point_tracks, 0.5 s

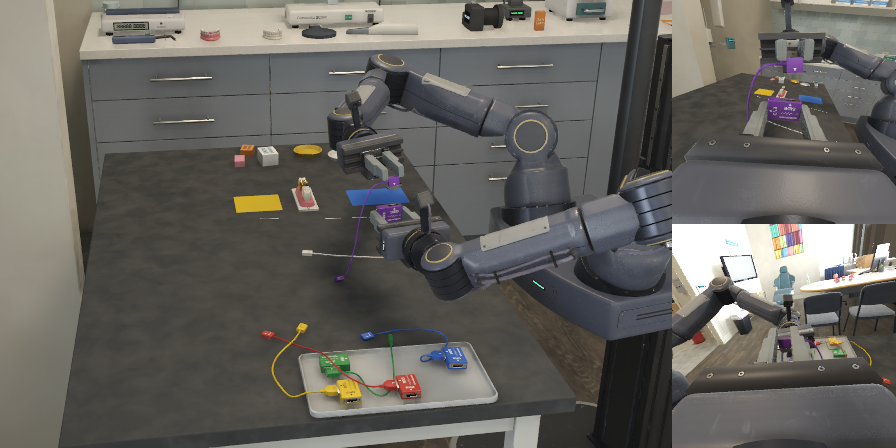R 93 -89 1575, 33 40 -86, -94 22 -26, 18. L 93 -13 1591, -34 -38 86, 94 -14 31, 44. Camera 1616, 1 -91 -41
0: (364.4, 147.0, 1.678)
1: (400.1, 167.8, 1.580)
2: (379.5, 172.4, 1.570)
10: (418.5, 243.3, 1.487)
11: (406.7, 212.7, 1.600)
12: (371.8, 217.8, 1.581)

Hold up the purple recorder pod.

0: (364.7, 153.1, 1.681)
1: (395.5, 174.4, 1.580)
2: (384.6, 176.9, 1.575)
10: (418.5, 238.2, 1.484)
11: (403.9, 207.8, 1.595)
12: (374.4, 211.9, 1.578)
